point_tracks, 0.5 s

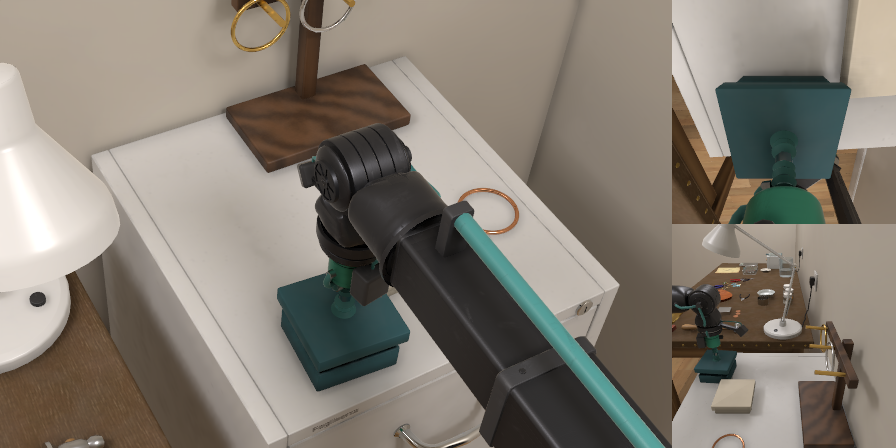R 7 84 1106, -8 68 73, 77 -42 48, 0. Camera 921, 8 -68 -73
0: (353.7, 225.5, 1.018)
1: (334.7, 312.6, 1.101)
2: (350.2, 303.3, 1.110)

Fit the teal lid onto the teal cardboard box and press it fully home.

0: (350.9, 247.3, 1.040)
1: (332.4, 331.1, 1.122)
2: (347.6, 321.8, 1.132)
